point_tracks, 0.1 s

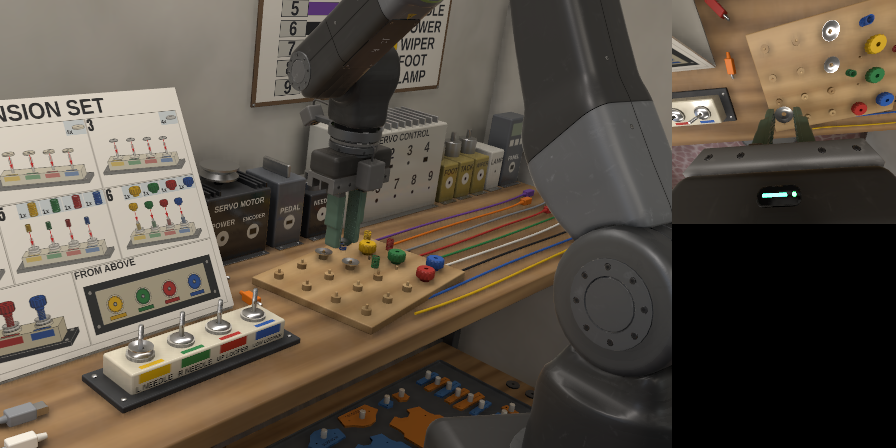R 9 15 1092, -11 93 35, 68 -19 71, 26. Base. Camera 492, 11 -93 -34
0: (351.9, 148.2, 1.050)
1: (329.8, 237.5, 1.075)
2: (352.9, 230.8, 1.108)
base: (0.000, 0.000, 0.000)

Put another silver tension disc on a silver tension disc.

0: (325.2, 153.9, 1.011)
1: (305.8, 245.5, 1.040)
2: (324.2, 240.2, 1.064)
